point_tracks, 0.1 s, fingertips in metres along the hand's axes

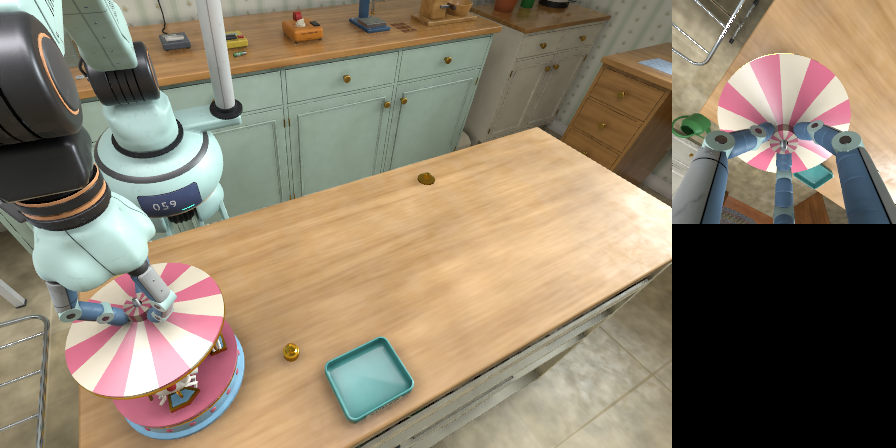R -221 90 395, -4 70 71, 78 -42 46, 23, tips 0 -19 147, 17 10 146, -17 10 147. Base. Camera 548, 3 -70 -71
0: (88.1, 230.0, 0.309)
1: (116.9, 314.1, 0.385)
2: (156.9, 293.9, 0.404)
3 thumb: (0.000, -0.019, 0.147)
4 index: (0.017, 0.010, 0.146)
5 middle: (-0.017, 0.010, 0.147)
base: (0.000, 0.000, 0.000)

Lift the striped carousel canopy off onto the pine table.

0: (86.9, 225.2, 0.306)
1: (123.3, 307.0, 0.385)
2: (149.5, 293.8, 0.398)
3 thumb: (0.000, -0.003, 0.140)
4 index: (0.001, 0.000, 0.137)
5 middle: (0.002, -0.001, 0.137)
